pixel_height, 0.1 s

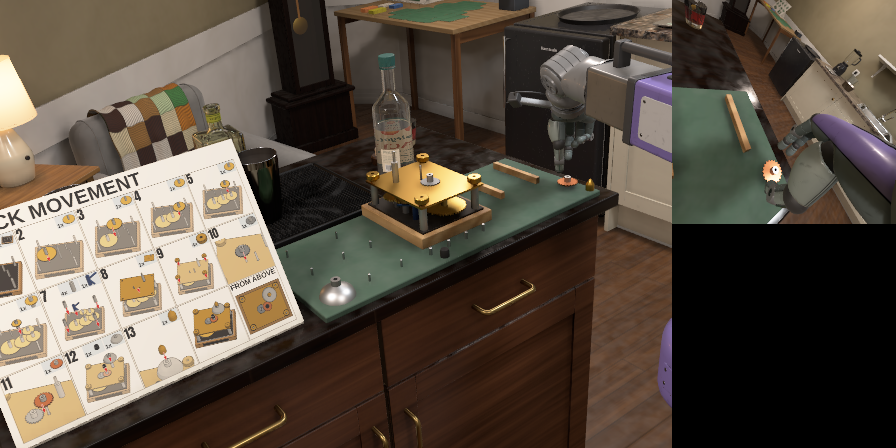R 370 528 1221, 0 100 0, 39 1 92, 46, tips 15 17 121, 23 78 123, 6 78 123, -9 31 79, -19 32 70. Base. Camera 599, -5 45 89, 99 12 0

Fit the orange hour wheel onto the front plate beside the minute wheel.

R564162062501500500501t500500500m500500500r500500500l500500500
